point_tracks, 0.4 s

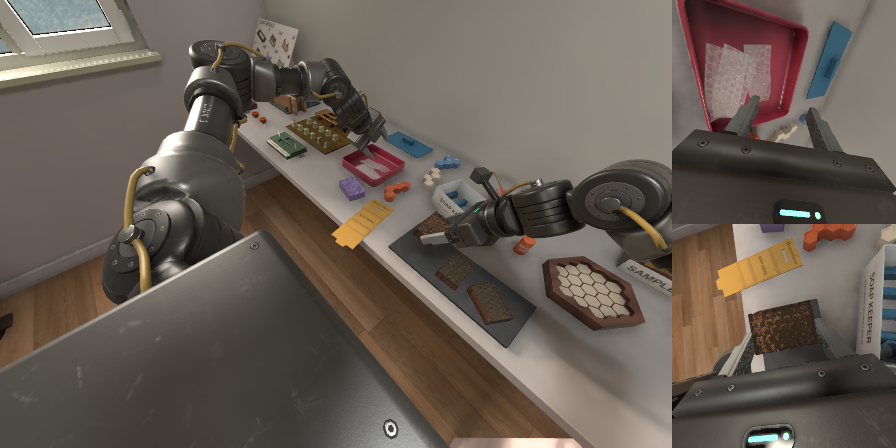R 236 13 552, -40 17 90, 77 -47 43, 80. L 138 -257 794, 51 24 82, 62 -77 -17, 66. Base. Camera 521, 0 -66 -75
0: (488.9, 219.1, 0.444)
1: (424.6, 239.9, 0.530)
2: (450.1, 218.7, 0.573)
10: (361.4, 124.2, 0.695)
11: (385.4, 134.3, 0.786)
12: (368.5, 155.6, 0.801)
base: (0.000, 0.000, 0.000)

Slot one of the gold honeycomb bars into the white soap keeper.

0: (511.1, 197.4, 0.393)
1: (430.5, 211.6, 0.473)
2: (455.9, 190.4, 0.516)
10: (358.1, 127.4, 0.640)
11: (389.6, 139.7, 0.712)
12: (375.4, 156.2, 0.735)
